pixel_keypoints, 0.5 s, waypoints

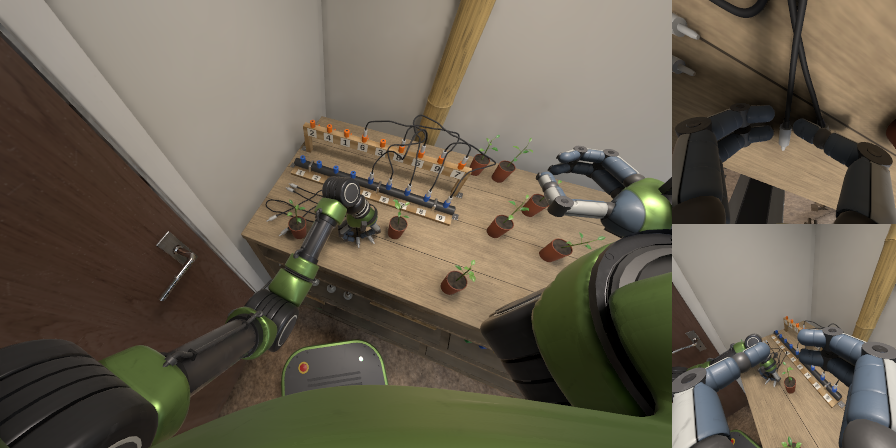R 312 -83 380, -60 -58 55, 79 -52 31, 27, tips 0 -23 129, 12 21 130, -12 22 131. L 68 45 842, -7 58 81, 100 0 9, 18, tips 0 18 128, 12 -18 130, -12 -18 130. Base. Camera 1608, 0 -51 -86

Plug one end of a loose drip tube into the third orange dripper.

R810481500700424502715405498t500500500i500500500m500500499 L525490490527524491512524489t500508506i500500500m500500500 B500500500
